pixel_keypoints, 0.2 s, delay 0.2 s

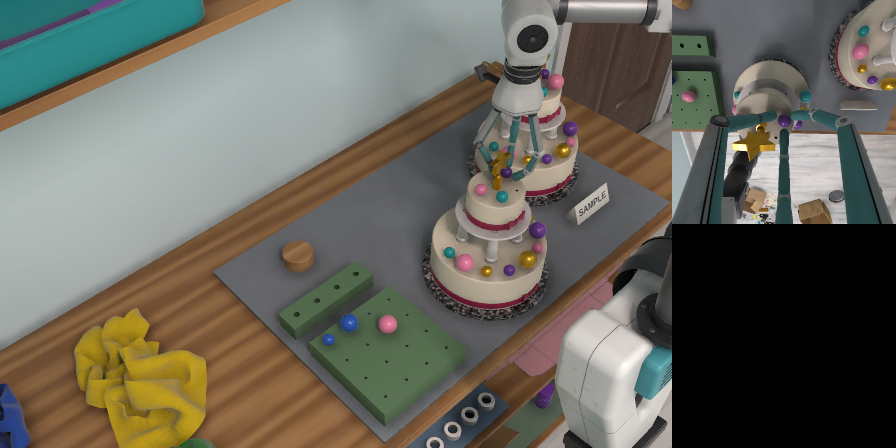R 311 -100 1351, 4 71 71, 98 -17 11, 26, tips 0 -19 200, 17 9 199, -17 10 200. Camera 1158, -4 -70 -71

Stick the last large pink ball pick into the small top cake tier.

R680296467661383470682378469t500500500i500500500m499500500
